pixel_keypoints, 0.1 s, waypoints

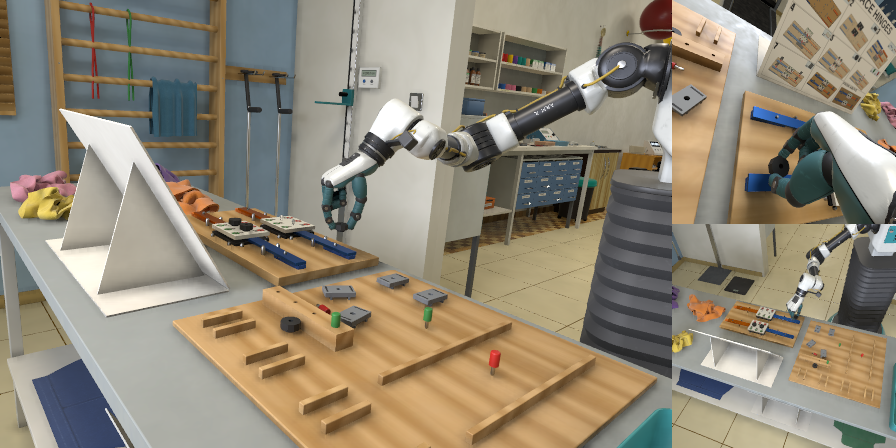R 9 -2 945, -7 97 24, -96 0 -26, 11, tips 15 28 124, 15 63 125, 7 45 62, -10 42 56, -22 42 51. Base. Camera 315, 7 -97 -24

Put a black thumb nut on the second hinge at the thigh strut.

R497400526498491524488491527t501510498i502490497m500500500r501500500l501499501 B500500500
